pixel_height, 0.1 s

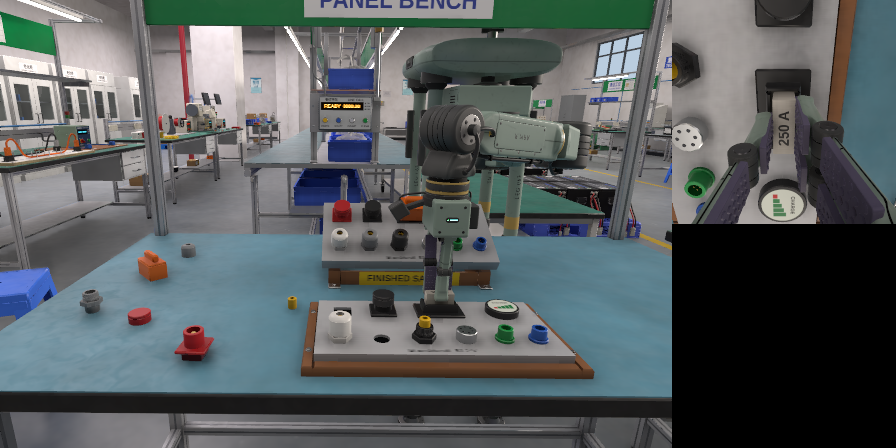R 167 268 621, 0 100 0, 0 0 100, 15. Base. Camera 336, 0 26 97, 100 -1 0

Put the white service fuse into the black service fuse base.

R439287067500500500510 B500500500
